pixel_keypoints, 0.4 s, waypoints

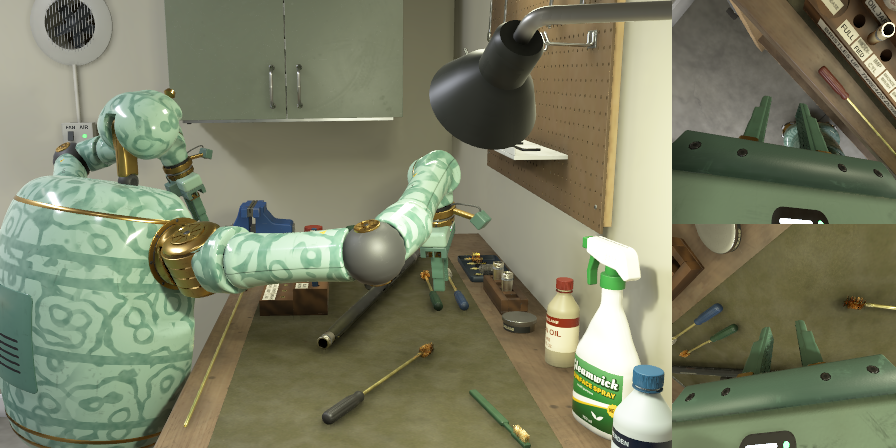R 197 104 1353, 12 91 40, -28 42 -86, 30. L -330 -16 1755, 28 85 45, 55 24 -80, 33. Base. Camera 1397, -1 -98 -20

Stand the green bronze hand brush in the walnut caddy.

R631559371629642382613660385 L346424500369493500360485500 B500500500
